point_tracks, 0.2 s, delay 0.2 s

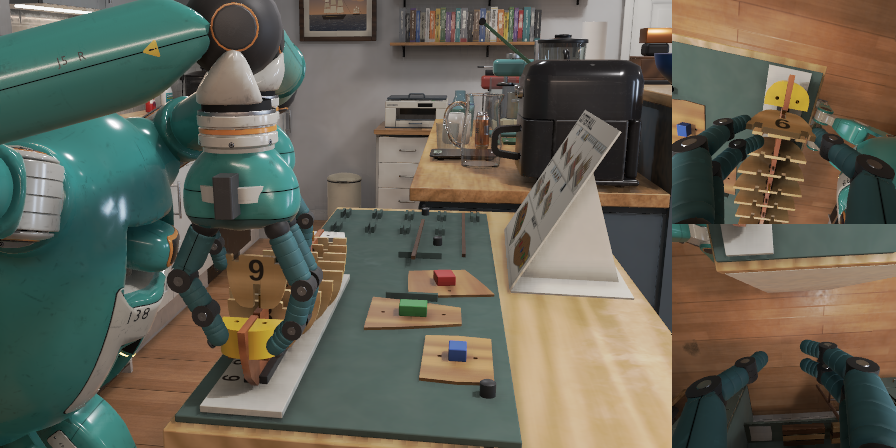R -70 85 592, 2 97 23, 99 2 -16, 34, tips 0 -26 145, 12 25 146, -12 25 147. L -89 36 810, 0 97 23, -100 0 2, 57, tips 0 38 145, 12 -43 147, -12 -29 145. Base. Camera 384, 0 -97 -23
0: (239.8, 181.7, 0.565)
1: (215.1, 327.3, 0.597)
2: (280.5, 330.0, 0.588)
3: (0.000, -0.026, 0.145)
4: (0.012, 0.025, 0.146)
5: (-0.012, 0.025, 0.147)
10: (250.9, 147.4, 0.783)
11: (219.5, 255.9, 0.811)
12: (289.1, 256.0, 0.810)
13: (0.000, 0.038, 0.145)
14: (0.012, -0.043, 0.147)
15: (-0.012, -0.029, 0.145)
base: (0.000, 0.000, 0.000)

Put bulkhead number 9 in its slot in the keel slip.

0: (239.7, 181.9, 0.564)
1: (215.1, 327.5, 0.597)
2: (280.3, 330.1, 0.588)
4: (0.012, 0.026, 0.146)
10: (247.2, 149.3, 0.787)
11: (222.5, 258.0, 0.814)
12: (281.2, 257.2, 0.813)
13: (0.000, 0.036, 0.145)
14: (0.012, -0.036, 0.147)
15: (-0.012, -0.034, 0.146)
